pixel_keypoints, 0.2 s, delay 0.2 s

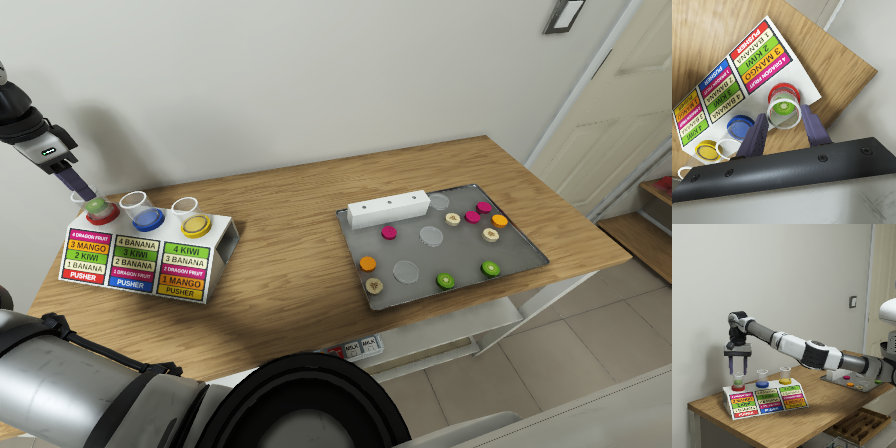R -511 -70 527, -1 65 76, -84 -41 35, 46. Base. Head -15 49. Camera 506, 0 -66 -75

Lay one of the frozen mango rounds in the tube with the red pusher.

R188339442252438453236421452
